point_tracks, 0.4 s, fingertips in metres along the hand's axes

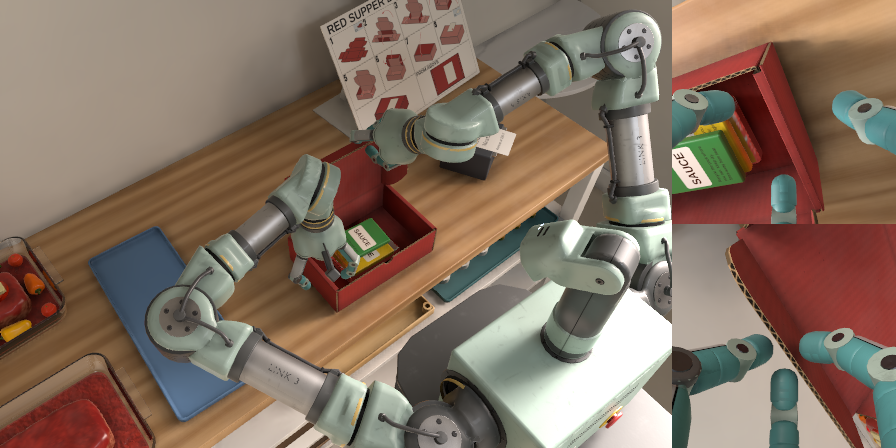R 56 -151 1123, -47 -7 88, -49 85 -19, 18, tips 0 -16 146, 17 10 146, -13 8 145. L -25 81 1149, 5 60 80, -69 60 -41, 69, tips 0 41 147, 36 -21 147, -38 -22 147. Base. Camera 1058, -1 -63 -78
0: (404.5, 135.2, 1.018)
1: (371.6, 129.8, 1.127)
2: (361.2, 147.3, 1.120)
3 thumb: (0.000, -0.016, 0.146)
4 index: (0.017, 0.010, 0.146)
5 middle: (-0.013, 0.008, 0.145)
10: (316.7, 228.7, 1.053)
11: (304.0, 282.9, 1.131)
12: (337.8, 252.3, 1.167)
13 thumb: (0.000, 0.041, 0.147)
14 index: (0.036, -0.021, 0.147)
15 middle: (-0.038, -0.022, 0.147)
base: (0.000, 0.000, 0.000)

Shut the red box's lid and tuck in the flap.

0: (418.6, 92.5, 1.001)
1: (397.4, 112.3, 1.127)
2: (371.3, 142.0, 1.083)
3 thumb: (0.000, -0.042, 0.147)
4 index: (0.036, 0.021, 0.146)
5 middle: (-0.037, 0.021, 0.147)
10: (243.9, 223.2, 0.971)
11: (266.8, 273.6, 1.063)
12: (297.7, 232.0, 1.072)
13 thumb: (0.000, 0.042, 0.147)
15 middle: (-0.036, -0.021, 0.146)
